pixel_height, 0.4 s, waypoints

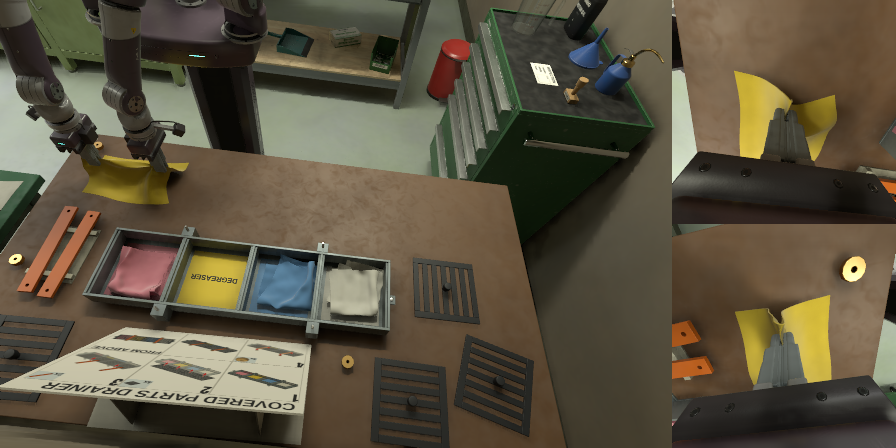R -603 746 639, 0 100 0, 9 0 100, 2. L -423 745 627, 0 100 0, -9 0 -100, 3. Base. Camera 812, 7 85 53, 100 -8 0

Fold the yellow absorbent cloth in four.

R090152091500500500499 L159159092500500500498 B500500500
